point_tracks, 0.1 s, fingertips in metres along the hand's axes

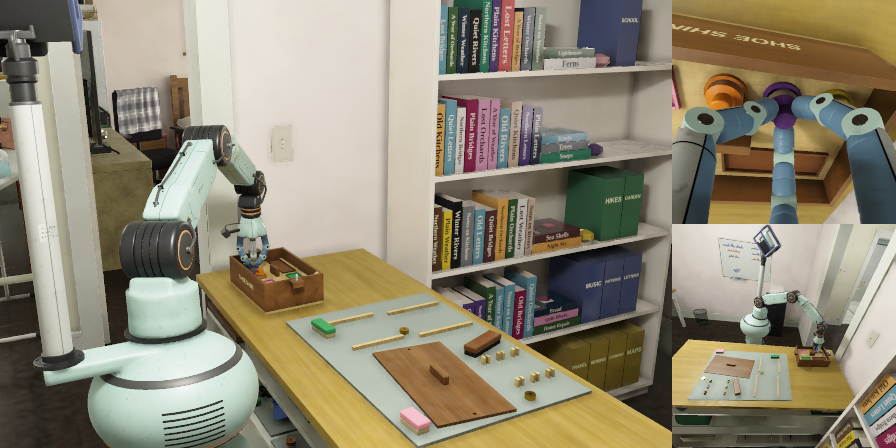R -250 115 2098, 1 94 35, -15 -34 93, 15, tips 0 -14 146, 14 8 147, -14 8 147. Base. Camera 1586, -1 -96 -28
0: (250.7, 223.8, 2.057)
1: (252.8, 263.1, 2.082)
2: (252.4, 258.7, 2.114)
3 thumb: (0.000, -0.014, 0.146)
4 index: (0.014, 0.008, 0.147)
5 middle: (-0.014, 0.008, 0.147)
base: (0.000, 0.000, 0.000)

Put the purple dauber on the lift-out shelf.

0: (250.7, 225.4, 2.058)
1: (252.8, 263.8, 2.090)
2: (252.5, 261.1, 2.109)
3 thumb: (0.000, -0.006, 0.142)
4 index: (0.001, 0.001, 0.140)
5 middle: (-0.001, 0.002, 0.140)
